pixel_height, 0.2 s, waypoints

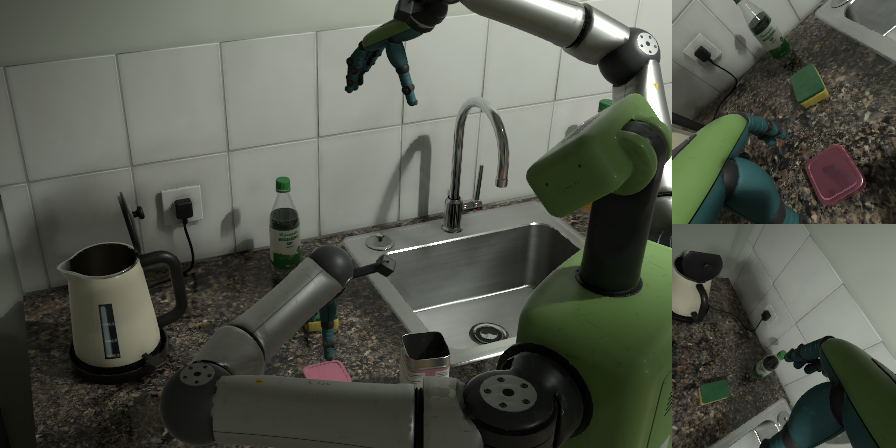R 73 490 1309, 0 100 0, -83 0 56, 96, tips 15 -12 123, 21 106 124, 4 106 125, -13 107 122, -28 104 102. L -34 863 1141, 0 100 -1, 34 -1 -94, 96, tips 15 9 124, 24 -102 125, 6 -103 125, -10 -40 66, -22 -39 59. Camera 989, 0 49 87, 100 0 0

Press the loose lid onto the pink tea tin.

R380091499 L325347088501500500500t500501500i500500500r500500500l501500500
